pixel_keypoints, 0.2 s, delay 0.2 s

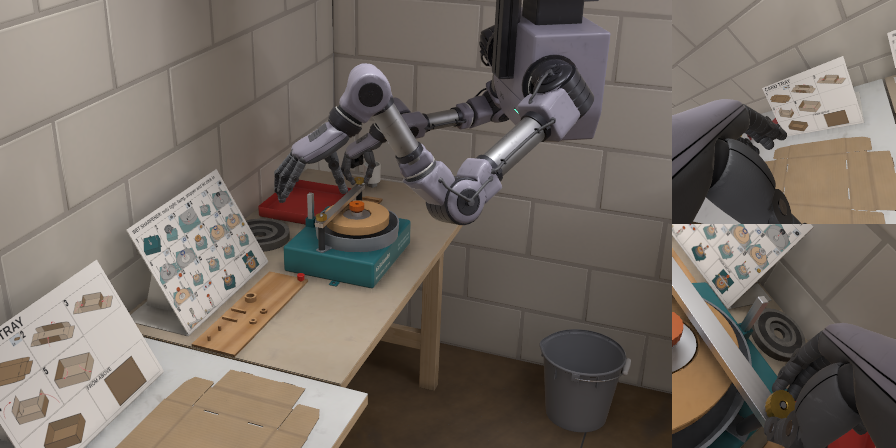R 66 -129 2635, 2 91 42, -100 1 2, 22, tips 14 27 124, 22 63 125, 5 64 124, -12 41 57, -27 39 52. L -44 -65 1713, 1 90 43, 99 -6 10, 96, tips 15 12 123, 26 -105 124, 5 -106 125, -16 -106 122, -40 -102 103. Base. Camera 1202, -1 -90 -43

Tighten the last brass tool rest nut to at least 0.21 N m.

R520374500524434497519430504t503521494i499490497m500492497r500500500l500501499 L474358500506445500445450500t500500500 B500500500
